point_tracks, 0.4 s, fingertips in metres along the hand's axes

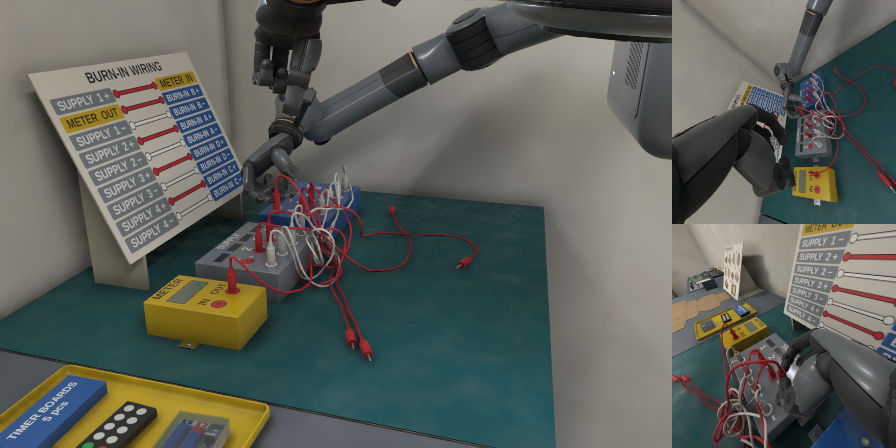R -102 -36 1020, 33 89 -32, -93 24 -29, 0, tips 17 36 108, 25 58 109, 6 45 63, -14 43 56. L -57 -131 695, -16 91 40, 21 42 -88, 7, tips 17 -30 108, 25 -63 109, 6 -44 75, -13 -40 66. Base. Camera 424, 0 -94 -35
0: (255.7, 143.0, 1.059)
1: (281.1, 200.7, 1.023)
2: (270.0, 203.4, 1.018)
3 thumb: (0.017, 0.036, 0.108)
4 index: (0.025, 0.058, 0.109)
5 middle: (0.006, 0.045, 0.063)
6 ring: (-0.014, 0.043, 0.056)
10: (300.0, 3.0, 0.648)
11: (288.0, 114.0, 0.683)
12: (284.8, 108.0, 0.707)
13 thumb: (0.017, -0.030, 0.108)
14 index: (0.025, -0.063, 0.109)
15 middle: (0.006, -0.044, 0.075)
16 ring: (-0.013, -0.040, 0.066)
base: (0.000, 0.000, 0.000)

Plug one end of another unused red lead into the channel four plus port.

0: (257.1, 147.9, 1.062)
1: (282.8, 205.7, 1.027)
2: (271.7, 208.4, 1.021)
3 thumb: (0.019, 0.047, 0.102)
4 index: (0.024, 0.048, 0.103)
6 ring: (-0.013, 0.042, 0.057)
10: (300.0, 3.0, 0.647)
11: (288.1, 114.0, 0.683)
12: (284.8, 108.0, 0.707)
14 index: (0.026, -0.063, 0.109)
16 ring: (-0.013, -0.041, 0.066)
